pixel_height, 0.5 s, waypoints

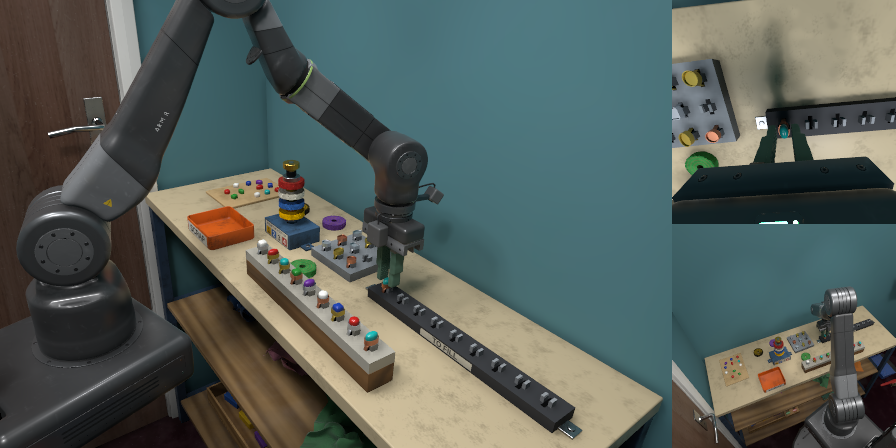R 109 491 806, 0 100 0, 58 0 -81, 20. Base. Camera 541, 1 43 90, 100 -3 0

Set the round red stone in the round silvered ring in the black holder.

R362249088500499500504 B500500500
